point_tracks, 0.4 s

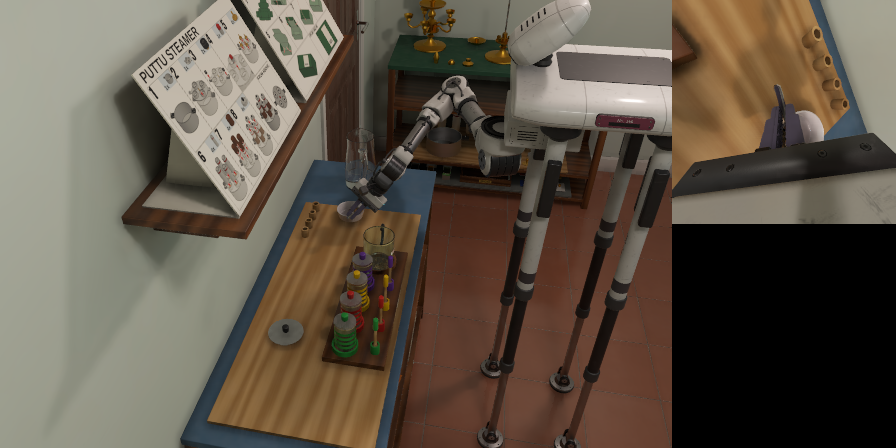R 54 -33 2137, -58 65 49, -72 -69 5, 7. Base. Camera 2113, -2 -80 -60
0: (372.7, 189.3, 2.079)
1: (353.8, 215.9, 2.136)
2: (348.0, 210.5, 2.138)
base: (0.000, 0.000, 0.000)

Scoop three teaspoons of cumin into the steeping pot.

0: (365.5, 186.5, 2.072)
1: (354.2, 215.8, 2.136)
2: (349.0, 213.0, 2.138)
